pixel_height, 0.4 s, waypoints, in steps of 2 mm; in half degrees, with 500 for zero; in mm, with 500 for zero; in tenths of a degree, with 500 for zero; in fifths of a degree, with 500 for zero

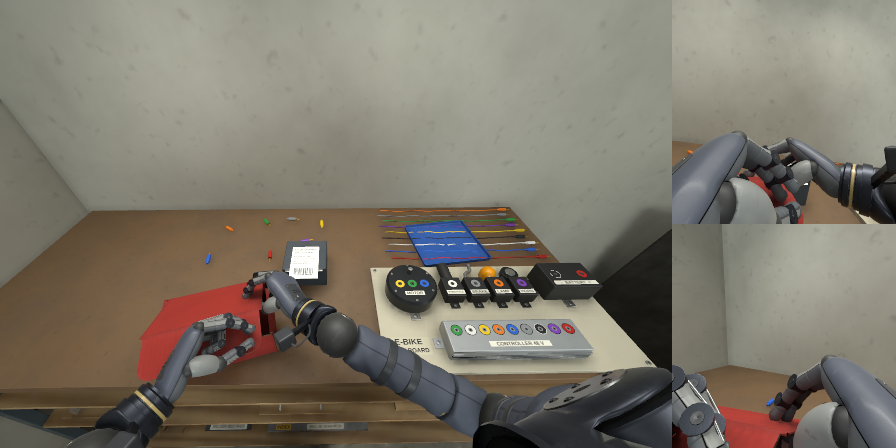R -188 482 325, -82 56 14, -22 -53 82, 3, tips 11 38 123, 23 52 122, 8 59 124, -10 43 56, -22 42 51. L -161 449 222, 77 46 45, 24 46 -86, 6, tips 16 -36 124, 24 -58 126, 6 -57 125, -10 -41 66, -20 -39 59. Base. Head -22 40. Camera 1428, 0 64 77, 100 0 0

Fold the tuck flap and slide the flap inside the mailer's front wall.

R249296474498500500497t513529486i500499500m497480489r500500500l501500500 L248336477531501507500t500500500i500500500m500500500r500500500l498499502 B500500500
